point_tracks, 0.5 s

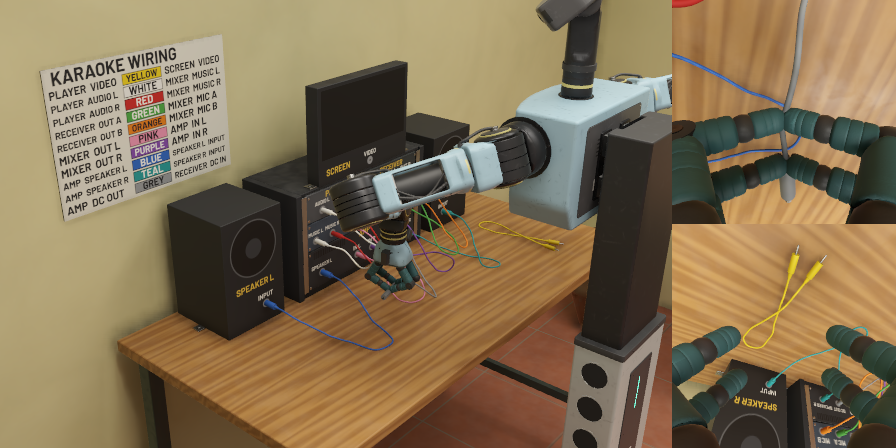R 628 -126 2241, -29 84 45, -21 41 -89, 57, tips 19 -37 119, 19 36 119, -19 37 119, -19 -37 119. L 130 155 1863, 1 90 43, 88 20 -44, 0, tips 19 6 109, 19 -6 109, -19 -5 107, -19 9 107. Base. Camera 1015, -1 -91 -41
0: (580.6, 139.0, 2.186)
1: (561.5, 172.8, 2.275)
2: (562.6, 182.6, 2.206)
3: (0.019, -0.037, 0.119)
4: (0.019, 0.036, 0.119)
5: (-0.019, 0.037, 0.119)
6: (-0.019, -0.037, 0.119)
10: (392.3, 244.1, 1.811)
11: (395.2, 291.5, 1.859)
12: (387.4, 289.5, 1.868)
13: (0.019, 0.006, 0.109)
14: (0.019, -0.006, 0.109)
15: (-0.019, -0.005, 0.107)
16: (-0.019, 0.009, 0.107)
base: (0.000, 0.000, 0.000)

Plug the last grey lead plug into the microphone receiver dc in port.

0: (580.4, 139.2, 2.187)
1: (561.4, 172.9, 2.276)
2: (562.5, 182.8, 2.207)
6: (-0.019, -0.036, 0.119)
10: (404.1, 175.8, 1.862)
11: (402.7, 225.1, 1.903)
12: (400.6, 221.6, 1.921)
13: (0.019, -0.006, 0.098)
14: (0.019, 0.012, 0.092)
15: (-0.019, 0.010, 0.093)
16: (-0.019, -0.006, 0.094)
